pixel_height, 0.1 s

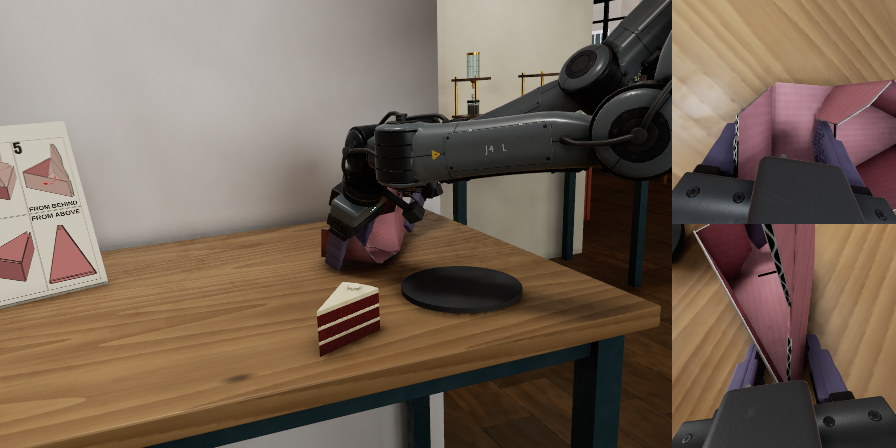R 102 277 1088, -38 72 -58, -84 0 55, 46. L 2 278 931, -22 86 47, 60 -26 76, 66. Base. Camera 306, -1 24 97, 100 6 0

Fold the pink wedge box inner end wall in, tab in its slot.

R395221030500500500495 L350247027497500499503 B500500500
